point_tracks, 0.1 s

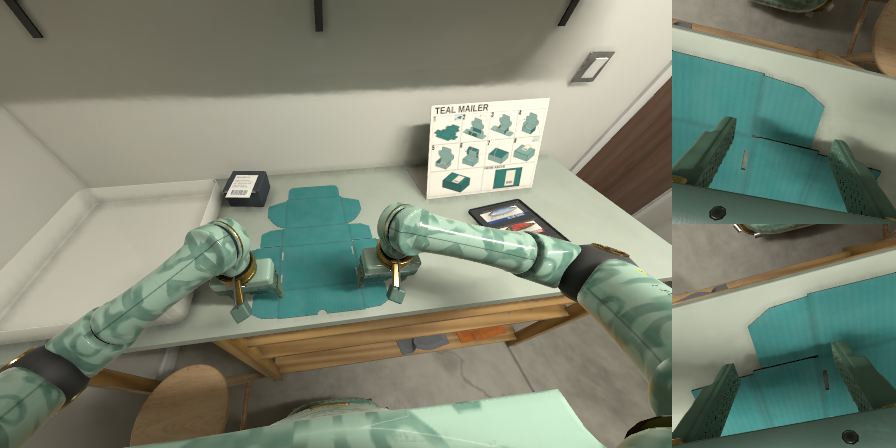R 103 137 534, -6 62 78, -99 5 -12, 80. L -174 163 515, 5 62 78, -99 12 -3, 80. Base. Head -6 49. Camera 548, 0 -66 -75
0: (391.1, 254.5, 0.441)
1: (398.4, 278.7, 0.540)
2: (357.8, 282.1, 0.529)
10: (239.5, 270.3, 0.421)
11: (237.7, 296.9, 0.514)
12: (281.3, 291.2, 0.517)
base: (0.000, 0.000, 0.000)
head: (-0.101, 0.849)

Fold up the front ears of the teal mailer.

0: (390.3, 262.8, 0.464)
1: (397.4, 284.3, 0.563)
2: (358.5, 287.7, 0.552)
10: (242.8, 278.4, 0.444)
11: (240.1, 302.2, 0.536)
12: (281.9, 297.2, 0.539)
